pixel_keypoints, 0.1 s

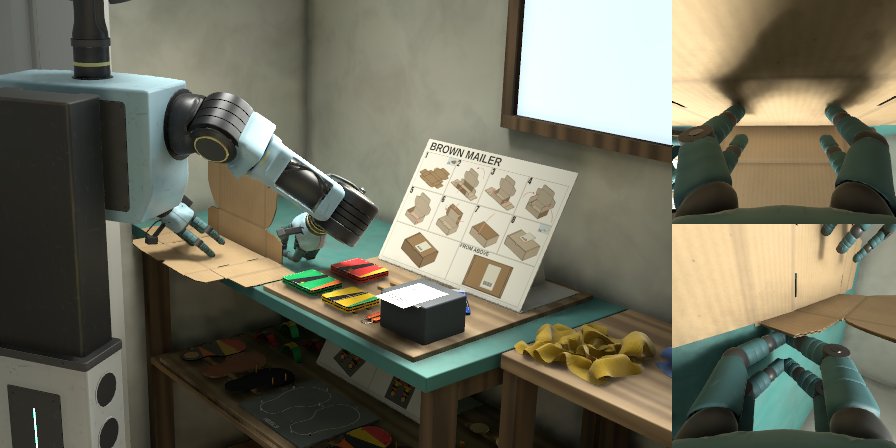R -101 58 2184, -44 43 79, -35 -89 29, 0, tips 18 -3 130, 19 6 131, -19 4 131, -19 -5 130. L -309 39 2255, 57 57 58, -56 -25 79, 83, tips 19 51 132, 19 -49 132, -19 -50 131, -19 50 131. Base. Camera 1561, 2 -96 -28

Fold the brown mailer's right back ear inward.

R477503500457542500454530500t500521484i500468472m500468471r500532472 L335481501360517499378533502t501501499i500502501m500499500r500501500 B500500500
